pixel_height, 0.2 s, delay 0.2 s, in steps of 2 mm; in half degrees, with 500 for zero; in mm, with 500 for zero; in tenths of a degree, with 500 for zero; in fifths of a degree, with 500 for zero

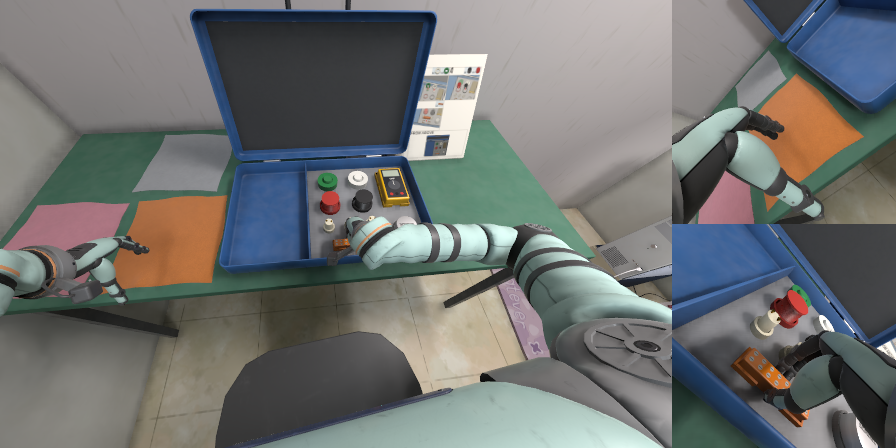R 58 513 271, 0 100 0, -11 0 99, 16, tips 12 24 105, 18 53 106, 4 53 105. L -358 406 143, 2 99 -10, 18 -10 -98, 81, tips 13 10 103, 18 -89 104, 3 -89 105. Base. Head -12 49. Camera 1324, 3 84 53, 100 -3 0

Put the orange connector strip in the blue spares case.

R351241405500500500506t500497500i500504500m500504500 L131272459500500500500 B500500500
